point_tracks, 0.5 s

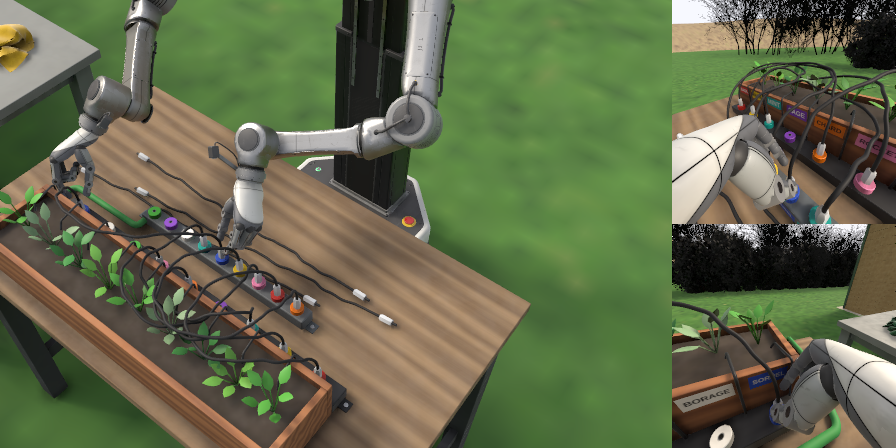R -595 -73 1668, 10 94 32, -98 15 -16, 13, tips 15 30 134, 16 70 135, 7 48 78, -11 44 70. L -245 41 1582, -51 69 51, -38 -71 59, 13, tips 15 -30 134, 16 -71 135, 7 -47 80, -11 -43 71. Base. Camera 1340, 2 -64 -77
0: (64.4, 139.8, 1.630)
1: (83.0, 190.0, 1.670)
2: (68.3, 192.1, 1.665)
3: (0.015, 0.030, 0.134)
4: (0.016, 0.070, 0.135)
5: (0.007, 0.048, 0.078)
6: (-0.011, 0.044, 0.070)
10: (247.1, 203.0, 1.521)
11: (220.4, 236.6, 1.592)
12: (224.7, 247.5, 1.572)
13: (0.015, -0.030, 0.134)
14: (0.016, -0.071, 0.135)
15: (0.007, -0.047, 0.080)
16: (-0.011, -0.043, 0.071)
base: (0.000, 0.000, 0.000)

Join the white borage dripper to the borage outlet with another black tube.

0: (55.9, 101.7, 1.603)
1: (74.8, 153.6, 1.644)
2: (60.5, 155.6, 1.639)
4: (0.016, 0.071, 0.135)
5: (0.007, 0.047, 0.080)
6: (-0.011, 0.043, 0.071)
10: (265.9, 173.5, 1.477)
11: (237.8, 209.4, 1.548)
12: (242.4, 220.2, 1.529)
13: (0.015, -0.031, 0.134)
